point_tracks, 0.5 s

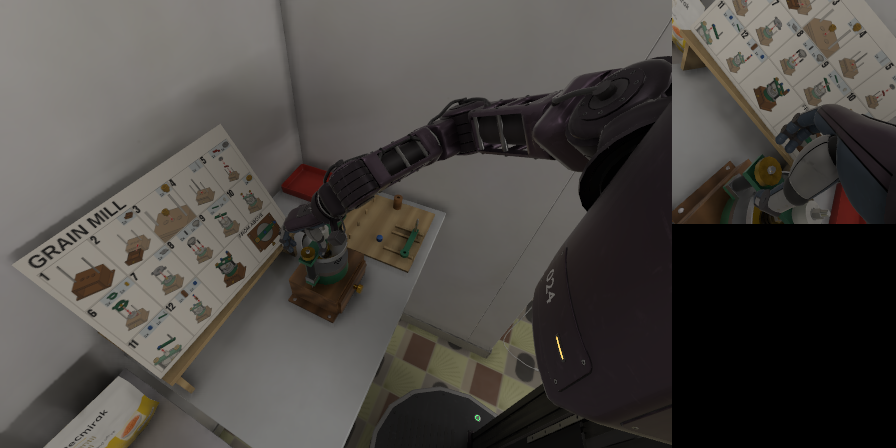R -64 47 659, 3 67 74, -96 -18 20, 50, tips 13 3 104, 21 66 104, 5 65 105, -8 34 55, -18 32 50. Base. Camera 742, -4 -67 -74
0: (296.2, 204.0, 0.571)
1: (319.6, 250.0, 0.652)
2: (286.8, 243.2, 0.666)
3: (0.013, 0.003, 0.104)
4: (0.021, 0.066, 0.104)
5: (0.005, 0.065, 0.105)
6: (-0.008, 0.034, 0.055)
7: (-0.018, 0.032, 0.050)
base: (0.000, 0.000, 0.000)

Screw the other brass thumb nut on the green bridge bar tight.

0: (295.8, 204.3, 0.569)
1: (316.7, 249.7, 0.652)
2: (289.2, 244.0, 0.664)
3: (0.012, 0.013, 0.105)
4: (0.020, 0.065, 0.105)
6: (-0.008, 0.034, 0.056)
7: (-0.017, 0.032, 0.049)
